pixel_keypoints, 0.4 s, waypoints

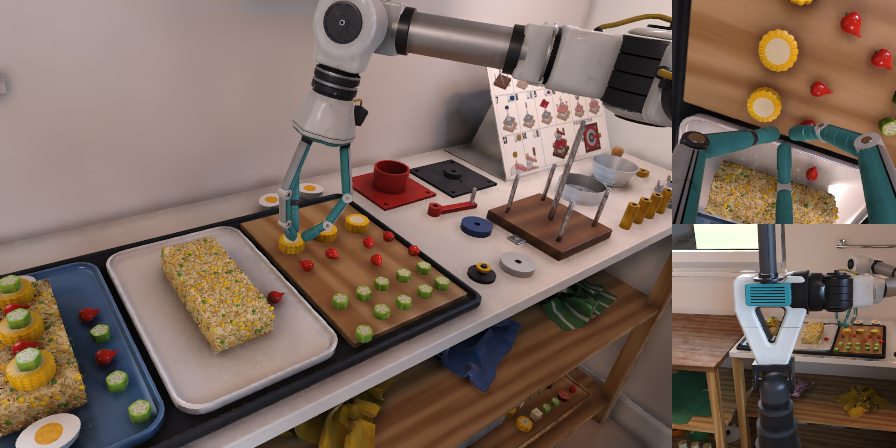R -55 10 739, -25 88 41, 41 48 -77, 10, tips 0 -12 199, 11 6 199, -9 6 199. Camera 458, 9 -86 -51

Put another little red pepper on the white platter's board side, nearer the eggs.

R516413479490496519508528514t500491500i507504500m491504500
